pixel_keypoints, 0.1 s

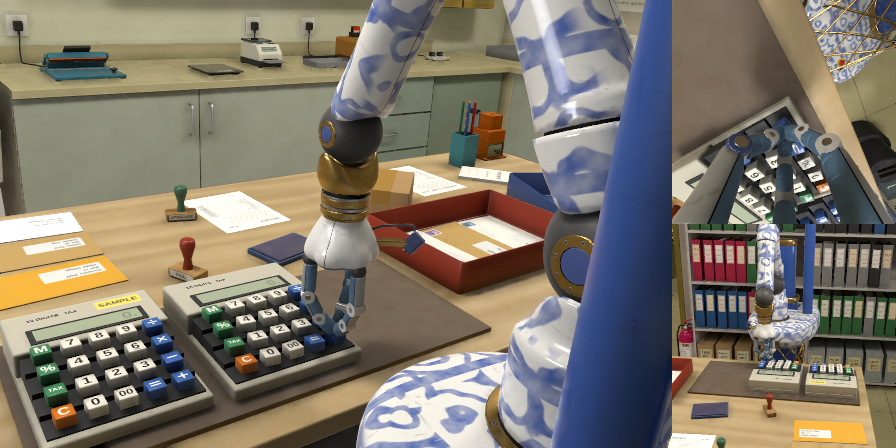R 0 127 854, -7 93 36, -44 29 -85, 0, tips 0 -6 147, 7 4 147, -5 4 147. Base. Camera 487, 6 -93 -36

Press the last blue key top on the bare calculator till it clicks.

R505529505503651505496661505t500509496i488493493m511492493 B500500500
